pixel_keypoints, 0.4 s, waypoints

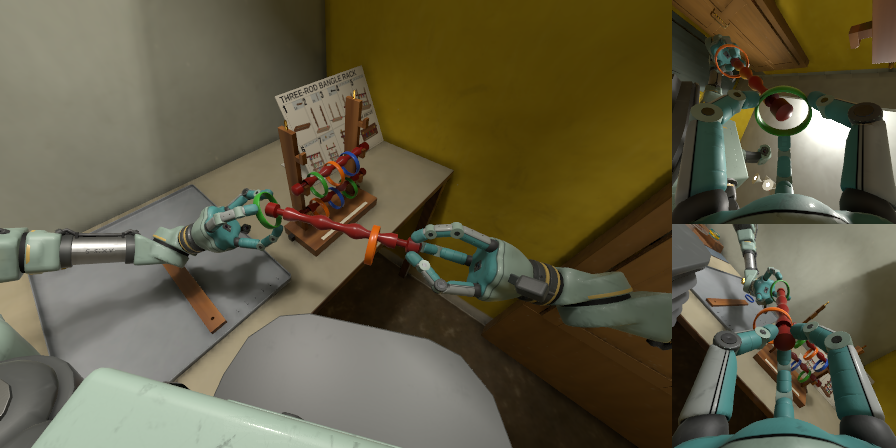R 126 37 374, -94 -28 19, 33 -85 42, 19, tips 0 -16 146, 15 8 146, -17 10 146. L -129 -22 438, 91 -30 -28, -11 -83 55, 63, tips 0 38 146, 33 -20 147, -36 -20 146. Base. Head 12 48. Camera 553, 0 -67 -75

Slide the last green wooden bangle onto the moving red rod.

R662570501578544508582523492t498522488i471484478m530482478 L420527464476476453477524468t500492498i489505498m512506497 B500500500 E499500
